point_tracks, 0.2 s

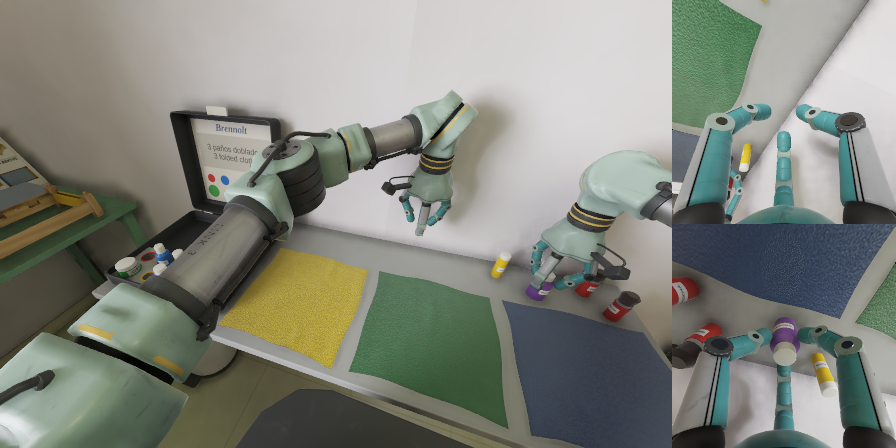R 450 118 551, 0 80 59, -87 -29 40, 36, tips 0 -25 147, 23 13 147, -23 13 147. L 197 -3 599, 5 72 70, -66 -50 56, 34, tips 0 24 146, 22 -13 147, -21 -12 146. Base. Head 20 36. Camera 476, 0 -81 -59
0: (575.8, 234.6, 0.480)
1: (560.7, 283.2, 0.540)
2: (529.7, 273.3, 0.563)
3: (0.000, -0.025, 0.147)
4: (0.023, 0.013, 0.147)
5: (-0.023, 0.013, 0.147)
10: (430.3, 178.4, 0.515)
11: (410.0, 216.0, 0.614)
12: (429.5, 227.4, 0.584)
13: (0.000, 0.024, 0.146)
14: (0.022, -0.013, 0.147)
15: (-0.021, -0.012, 0.146)
base: (0.000, 0.000, 0.000)
head: (0.349, 0.629)

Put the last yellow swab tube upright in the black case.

0: (575.9, 234.4, 0.480)
1: (555.6, 281.4, 0.544)
2: (534.7, 274.8, 0.559)
3: (0.000, -0.019, 0.147)
4: (0.018, 0.010, 0.147)
5: (-0.018, 0.010, 0.147)
10: (430.4, 178.4, 0.515)
11: (410.0, 216.0, 0.614)
12: (429.5, 227.4, 0.584)
14: (0.022, -0.012, 0.147)
15: (-0.022, -0.012, 0.146)
